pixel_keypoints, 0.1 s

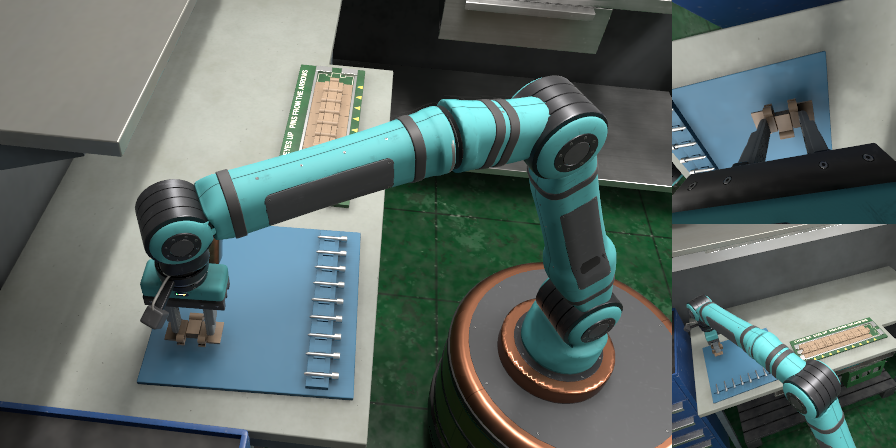R -211 149 989, -5 68 73, -100 -7 0, 40. Camera 896, 5 -68 -73

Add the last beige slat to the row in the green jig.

R369513550385590545371589546
